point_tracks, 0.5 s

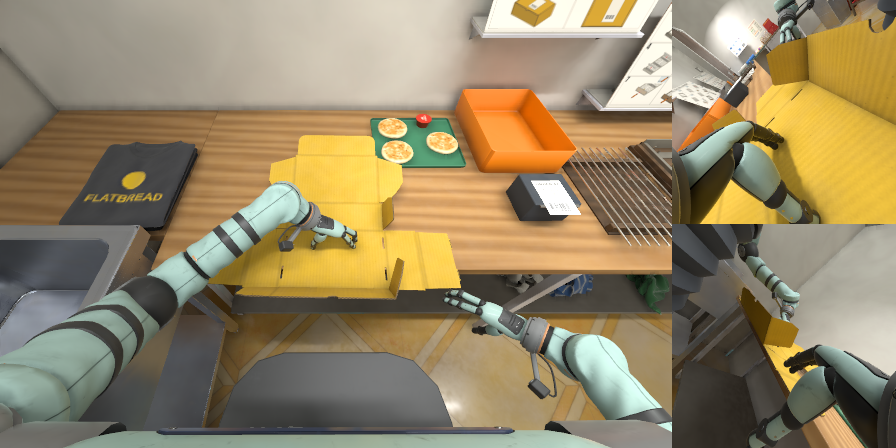R 275 197 585, -39 22 90, -66 -75 -10, 81, tips 13 -11 103, 18 89 104, 3 90 106. L -5 56 684, 4 56 83, -100 8 -1, 81, tips 12 12 102, 18 -89 104, 3 -90 105. Base. Head 0 52. Camera 1426, 0 -57 -82
0: (515.4, 318.7, 0.477)
1: (475.0, 329.8, 0.589)
2: (446.8, 296.8, 0.580)
3: (0.013, -0.011, 0.103)
4: (0.018, 0.089, 0.104)
5: (0.003, 0.090, 0.106)
10: (330.3, 217.7, 0.584)
11: (313.2, 246.4, 0.683)
12: (352.5, 243.2, 0.684)
13: (0.012, 0.012, 0.102)
14: (0.018, -0.089, 0.104)
15: (0.003, -0.090, 0.105)
base: (0.000, 0.000, 0.000)
head: (-0.002, 0.906)

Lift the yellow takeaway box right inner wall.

0: (504.3, 332.6, 0.527)
1: (464.6, 336.4, 0.642)
2: (442.0, 306.2, 0.624)
3: (0.013, -0.011, 0.104)
4: (0.018, 0.089, 0.105)
10: (329.7, 220.3, 0.594)
11: (314.4, 248.4, 0.693)
12: (350.6, 245.5, 0.693)
13: (0.013, 0.003, 0.104)
15: (0.004, -0.084, 0.107)
